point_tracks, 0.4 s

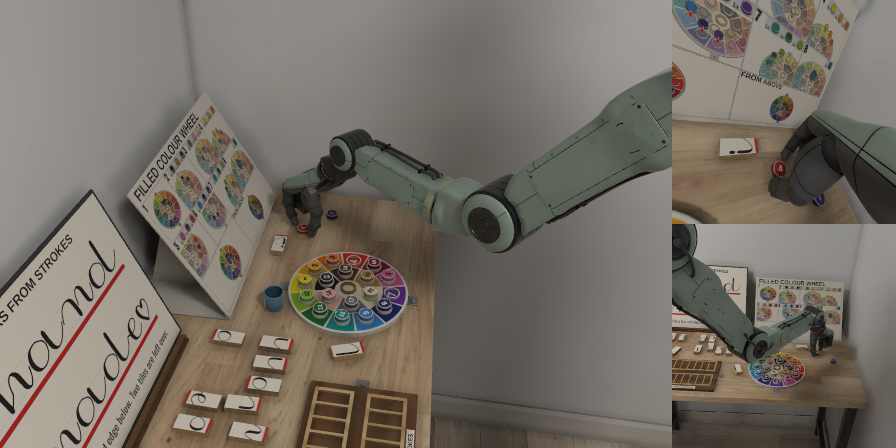R -73 0 1342, -2 81 59, -69 -44 58, 21, tips 20 28 149, 20 84 150, 8 52 89, -13 48 80. Base. Camera 815, 2 -81 -59
0: (301.4, 177.0, 1.271)
1: (308.1, 227.2, 1.330)
2: (296.0, 219.3, 1.353)
3: (0.020, 0.028, 0.149)
4: (0.020, 0.084, 0.150)
5: (0.008, 0.052, 0.089)
6: (-0.013, 0.048, 0.080)
base: (0.000, 0.000, 0.000)

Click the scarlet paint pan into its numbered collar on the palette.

0: (301.5, 178.3, 1.271)
1: (308.1, 228.4, 1.330)
2: (296.0, 220.4, 1.354)
3: (0.019, 0.028, 0.149)
4: (0.019, 0.084, 0.150)
